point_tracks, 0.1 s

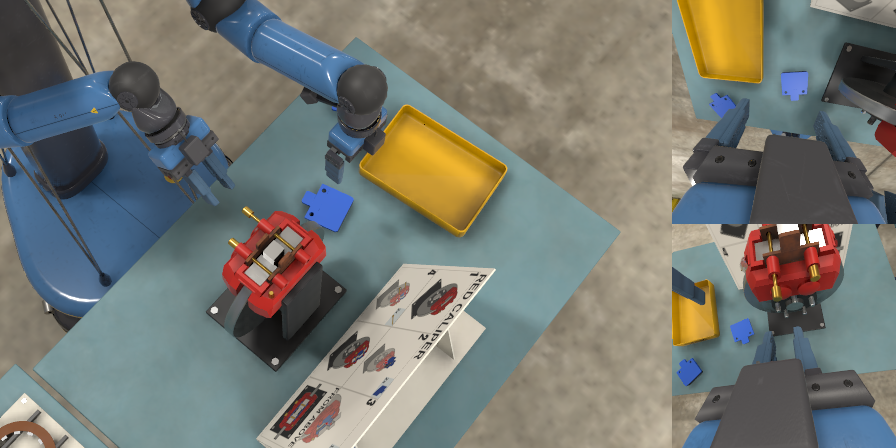R -193 -56 1581, 49 68 55, -63 71 -31, 28. L 31 -119 1651, -4 36 93, -64 71 -30, 94. Base. Camera 1716, 4 -36 -93
0: (173.6, 135.3, 1.515)
1: (226.5, 178.5, 1.588)
2: (206.7, 199.0, 1.574)
10: (357.3, 120.6, 1.539)
11: (331.7, 176.2, 1.634)
12: (373.8, 130.1, 1.668)
base: (0.000, 0.000, 0.000)

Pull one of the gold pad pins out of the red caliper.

0: (174.4, 136.1, 1.515)
1: (227.3, 179.2, 1.587)
2: (207.5, 199.8, 1.573)
10: (357.3, 120.7, 1.539)
11: (331.8, 176.3, 1.634)
12: (373.9, 130.2, 1.668)
